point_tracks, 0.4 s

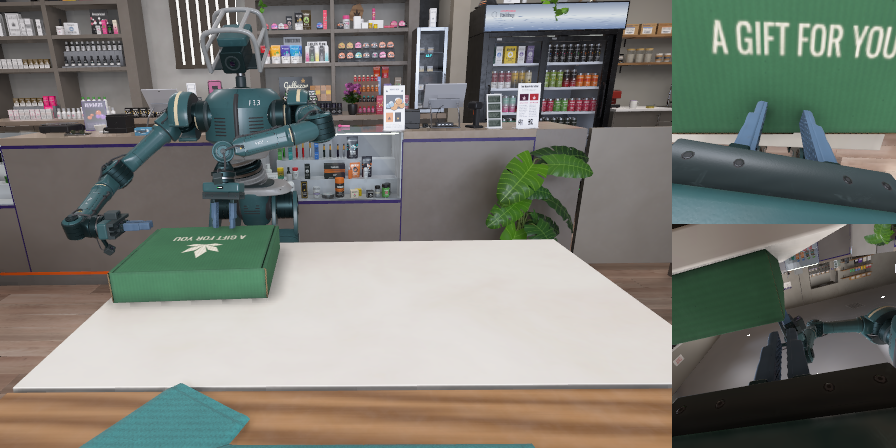R -559 3 1296, 100 -3 3, -4 -30 95, 8. L -327 0 1280, -1 100 10, -99 -3 17, 40. Base. Camera 472, -2 -95 -30
0: (105.1, 225.5, 1.292)
1: (144.5, 225.5, 1.282)
2: (148.0, 222.7, 1.309)
10: (222.6, 181.8, 1.268)
11: (213.5, 222.8, 1.285)
12: (232.9, 223.4, 1.275)
base: (0.000, 0.000, 0.000)

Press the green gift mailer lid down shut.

0: (105.0, 225.5, 1.291)
1: (144.4, 225.7, 1.282)
2: (148.0, 222.7, 1.309)
10: (222.7, 183.0, 1.269)
11: (213.6, 223.9, 1.286)
12: (233.0, 224.5, 1.276)
